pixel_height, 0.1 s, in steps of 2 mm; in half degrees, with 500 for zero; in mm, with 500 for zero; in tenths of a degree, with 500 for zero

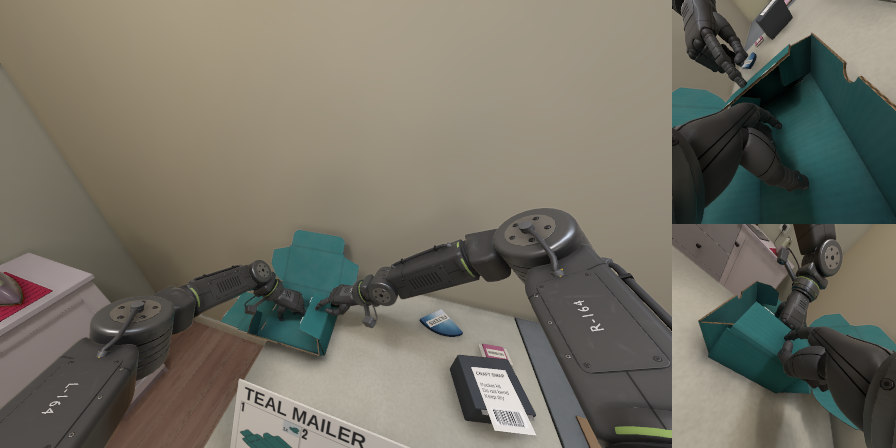R 3 573 395, -12 99 5, -91 -13 40, 0, tips 28 66 79, 26 99 99, 5 34 54, -8 32 49, -19 31 46. L -132 637 420, -1 100 0, -100 -1 4, 50, tips 12 1 104, 12 -85 104, 5 -37 62, -8 -33 55, -18 -33 50. Base. Camera 1449, 0 55 83, 100 0 0

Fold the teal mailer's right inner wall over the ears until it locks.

R337313436499500499500t500500501i497494503m500500500r500500501l500500500 L293318407500500501485t501494501i501516502m500500500r500500500l500500499 B500500500
